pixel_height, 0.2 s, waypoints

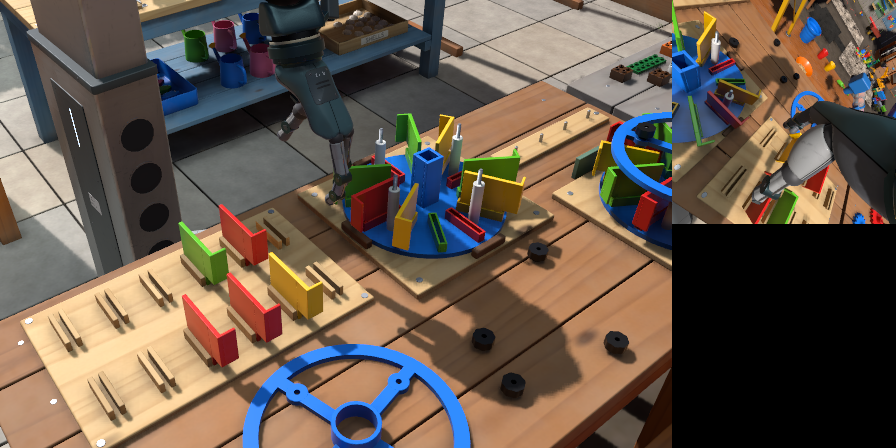R -30 521 754, -25 95 17, 61 29 -74, 96, tips 15 -11 123, 21 102 125, 4 104 125. Base. Camera 680, 0 64 77, 100 0 0

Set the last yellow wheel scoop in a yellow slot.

R310161159t500500500i500501499m500500500 B451499522
